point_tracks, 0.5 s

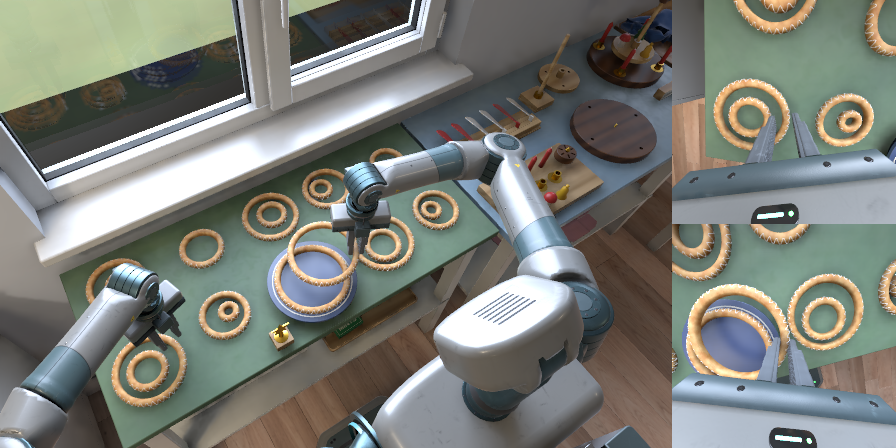R 49 60 1217, -4 54 84, 99 -8 9, 16. L -374 255 1103, -4 55 83, 61 -64 46, 30. Base. Camera 1131, 4 -55 -83
0: (358.5, 220.6, 1.116)
1: (347.6, 247.8, 1.215)
2: (361.8, 246.7, 1.219)
10: (153.2, 315.7, 1.003)
11: (176.1, 328.7, 1.114)
12: (158.8, 345.5, 1.091)
base: (0.000, 0.000, 0.000)

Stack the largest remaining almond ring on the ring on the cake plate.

0: (346.9, 243.8, 1.101)
1: (337.3, 269.9, 1.199)
2: (350.6, 268.7, 1.203)
10: (153.8, 315.7, 1.004)
11: (176.5, 328.6, 1.115)
12: (159.2, 345.4, 1.092)
